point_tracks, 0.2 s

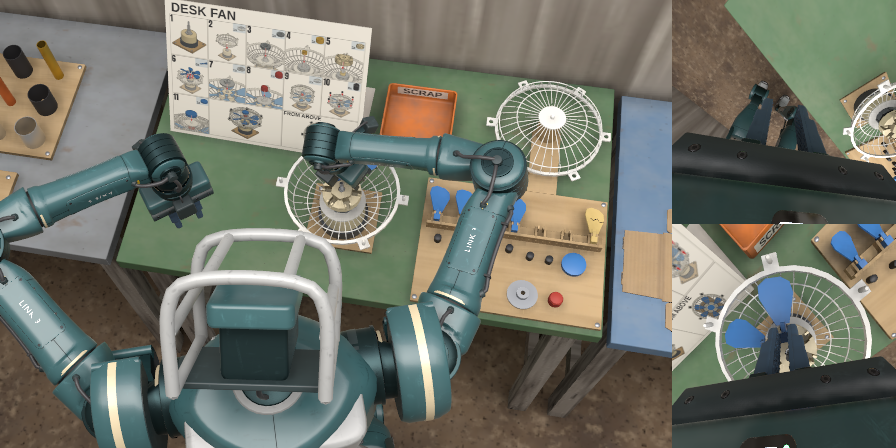R 28 -97 1626, 25 17 95, 76 58 -30, 11. L -264 -15 1510, 3 42 91, 88 -44 18, 29. Base. Camera 1574, -4 -43 -90
0: (334.0, 156.7, 1.512)
1: (343.3, 167.6, 1.631)
2: (355.7, 176.7, 1.622)
10: (172.6, 183.3, 1.401)
11: (198.9, 208.7, 1.514)
12: (173.7, 220.8, 1.505)
base: (0.000, 0.000, 0.000)

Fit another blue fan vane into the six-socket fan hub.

0: (334.1, 158.3, 1.516)
1: (345.5, 170.5, 1.634)
2: (353.6, 176.4, 1.628)
10: (172.8, 183.3, 1.401)
11: (199.1, 208.7, 1.514)
12: (173.9, 220.8, 1.506)
